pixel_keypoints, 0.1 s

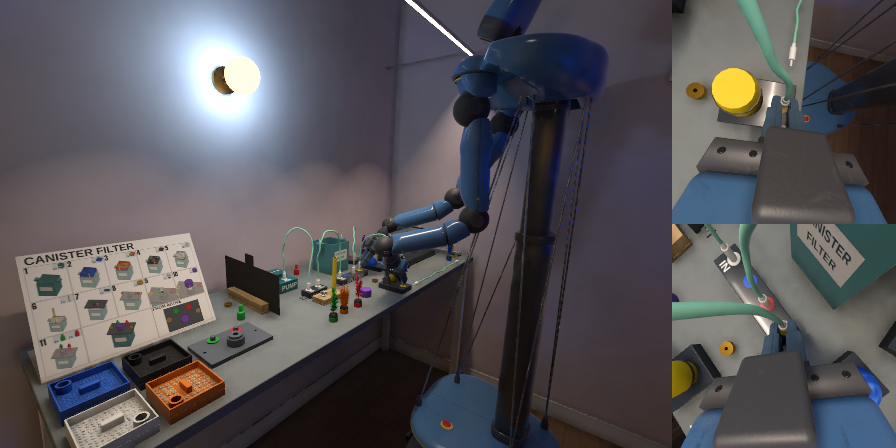R 124 183 1520, -59 80 -10, -38 -17 91, 11. L 270 224 1320, 42 64 64, 76 13 -63, 11. Base. Camera 1294, 3 -98 -17

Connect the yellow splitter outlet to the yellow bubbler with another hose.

R540528500527560505525558497 L556559502567585504562583498 B500500500
